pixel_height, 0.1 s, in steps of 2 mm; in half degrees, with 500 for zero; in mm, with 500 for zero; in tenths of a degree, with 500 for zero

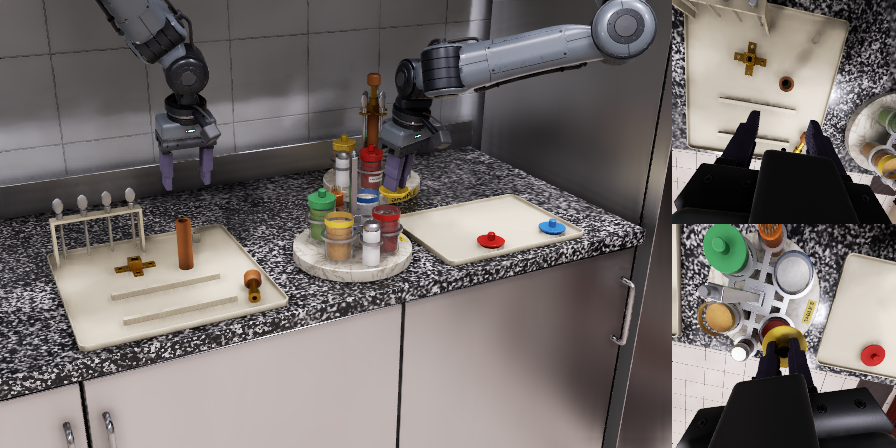R 115 515 1405, -16 98 14, 67 0 75, 15. L -264 481 1327, -9 98 19, 90 0 44, 59. Base. Camera 1522, 0 39 92, 100 -1 0

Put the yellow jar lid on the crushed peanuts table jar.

R366182507500492500494 L186177521500500500500
